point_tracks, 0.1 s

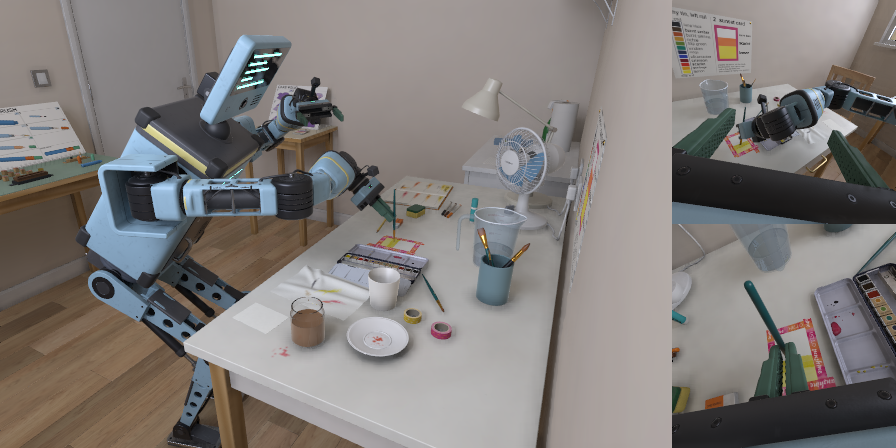R 163 -22 1281, 70 71 1, -47 47 -75, 6. L -40 -333 1371, 34 53 -77, -94 20 -28, 110. Base. Camera 573, -1 -92 -39
0: (361.3, 186.8, 1.280)
1: (391.1, 213.5, 1.291)
2: (388.0, 217.4, 1.271)
10: (311.1, 106.6, 1.464)
11: (302.9, 121.4, 1.353)
12: (341.4, 116.2, 1.390)
base: (0.000, 0.000, 0.000)

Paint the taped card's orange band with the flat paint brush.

0: (359.8, 179.2, 1.257)
1: (389.8, 206.8, 1.266)
2: (387.3, 209.8, 1.251)
10: (311.0, 106.6, 1.464)
11: (302.8, 121.3, 1.353)
12: (341.4, 116.2, 1.390)
